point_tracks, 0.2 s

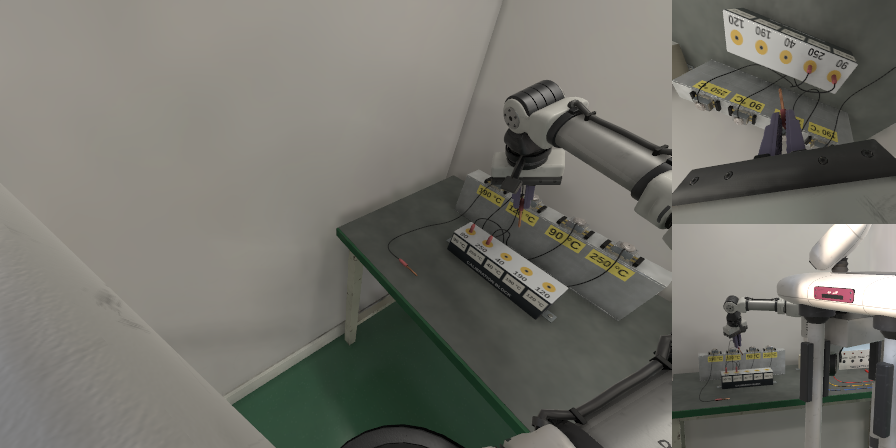R 400 -48 601, 38 61 69, -84 -8 54, 8. Base. Camera 578, 0 -73 -69
0: (525.8, 157.3, 0.518)
1: (528.7, 200.9, 0.593)
2: (513.4, 200.4, 0.608)
base: (0.000, 0.000, 0.000)

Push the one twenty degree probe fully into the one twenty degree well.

0: (544.7, 172.0, 0.491)
1: (542.6, 211.8, 0.574)
2: (530.9, 210.0, 0.585)
